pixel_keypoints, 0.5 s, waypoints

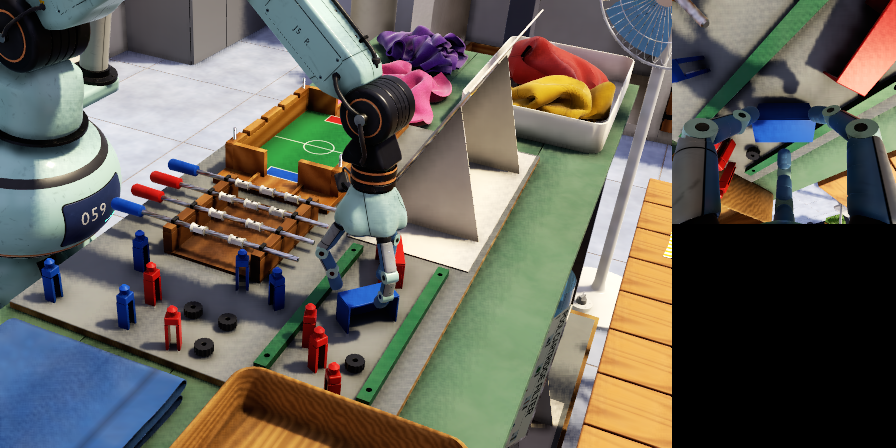R 42 81 1137, -4 88 46, 100 8 -6, 64, tips 0 -40 147, 35 20 147, -34 20 147. Base. Camera 726, 6 -85 -52

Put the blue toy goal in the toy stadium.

R533479504502590504556597504t500510500i495497500m504497500 B500500500
